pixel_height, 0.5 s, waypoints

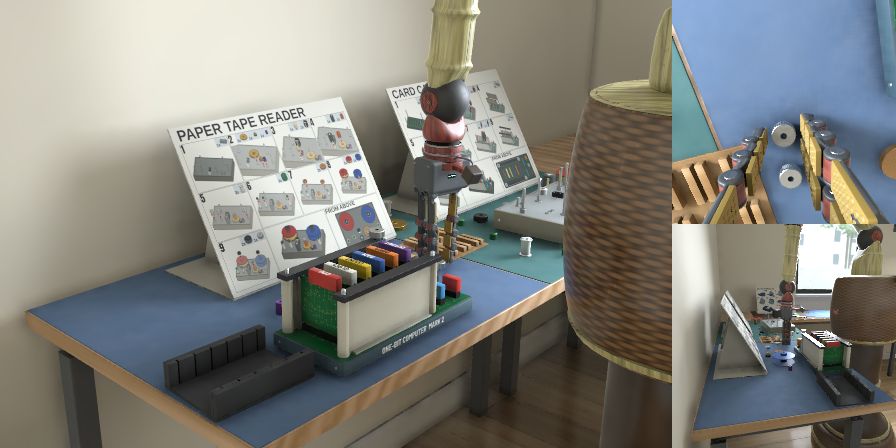R 180 509 1347, -1 100 0, -83 0 -56, 34. Base. Camera 538, 0 32 95, 100 1 0

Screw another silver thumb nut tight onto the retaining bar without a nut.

R437253029500500500466 B500500500
